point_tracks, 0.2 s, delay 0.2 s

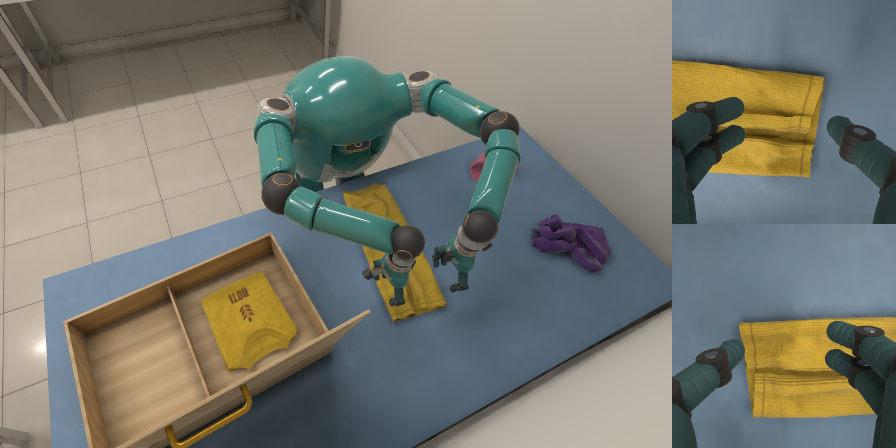R 133 168 1007, -8 55 83, -32 -80 50, 60, tips 0 -38 146, 12 39 146, -12 39 147. L 298 135 1037, -7 55 83, 30 81 -51, 60, tips 0 41 145, 12 -37 146, -12 -37 147. Base. Camera 1030, 5 -57 -82
0: (395.4, 266.2, 0.907)
1: (392.0, 301.1, 0.987)
2: (380.1, 274.0, 1.027)
3: (0.000, -0.038, 0.146)
4: (0.012, 0.039, 0.146)
5: (-0.012, 0.039, 0.147)
10: (461.1, 251.3, 0.937)
11: (452.7, 286.6, 1.016)
12: (439.3, 260.5, 1.057)
13: (0.000, 0.041, 0.145)
14: (0.012, -0.037, 0.146)
15: (-0.012, -0.037, 0.147)
base: (0.000, 0.000, 0.000)

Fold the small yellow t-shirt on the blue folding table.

0: (401.9, 277.3, 0.927)
1: (395.7, 305.6, 1.015)
2: (387.6, 286.9, 1.041)
3: (0.000, -0.026, 0.144)
4: (0.012, 0.028, 0.146)
5: (-0.012, 0.028, 0.146)
10: (457.7, 263.5, 0.956)
11: (448.0, 294.1, 1.040)
12: (437.3, 272.1, 1.073)
13: (0.000, 0.033, 0.145)
14: (0.012, -0.031, 0.146)
15: (-0.012, -0.031, 0.146)
